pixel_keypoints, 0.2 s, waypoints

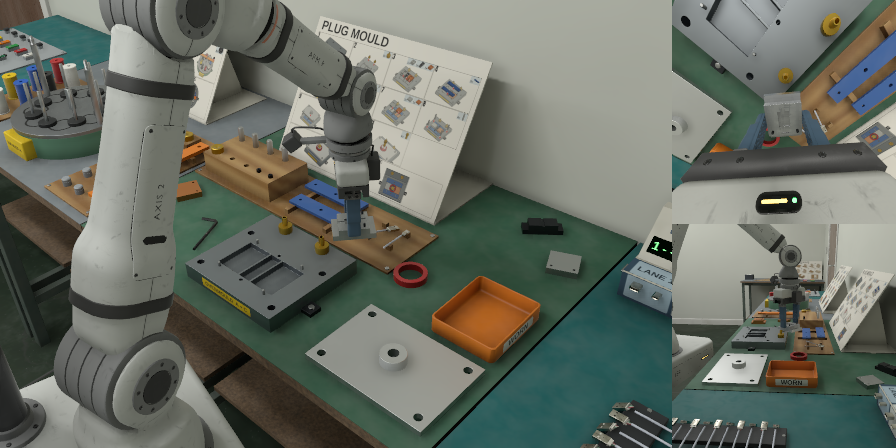R 27 -9 1141, 5 83 56, -7 -56 83, 50. Camera 729, -4 -83 -56

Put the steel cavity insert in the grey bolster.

R472394500482506504471478495
